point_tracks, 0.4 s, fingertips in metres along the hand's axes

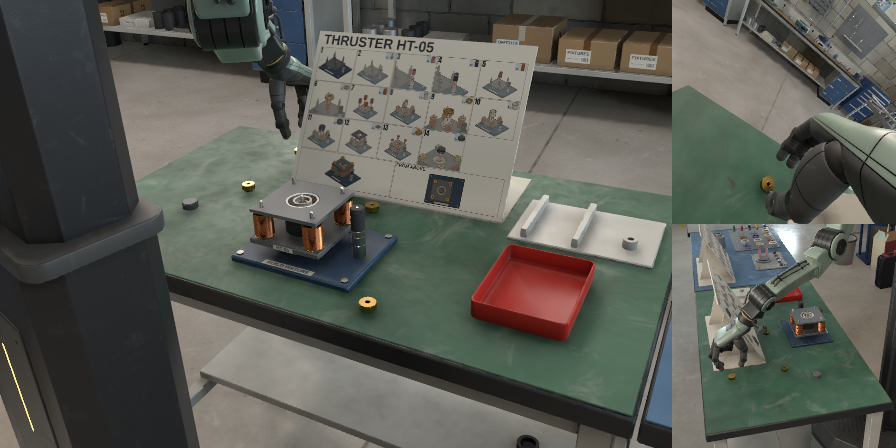R -84 -207 1444, 6 89 45, 58 -39 71, 47, tips 19 23 148, 31 89 150, 8 89 150, -13 49 79. Base. Camera 565, -5 -88 -47
0: (290.3, 67.9, 1.390)
1: (285.1, 129.4, 1.420)
2: (305.0, 120.0, 1.468)
3 thumb: (0.019, 0.023, 0.148)
4 index: (0.031, 0.089, 0.150)
5 middle: (0.008, 0.089, 0.150)
6 ring: (-0.013, 0.049, 0.079)
base: (0.000, 0.000, 0.000)

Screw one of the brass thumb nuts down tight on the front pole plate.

0: (292.3, 78.9, 1.397)
1: (286.4, 139.5, 1.431)
2: (306.7, 129.4, 1.477)
5 middle: (0.008, 0.090, 0.150)
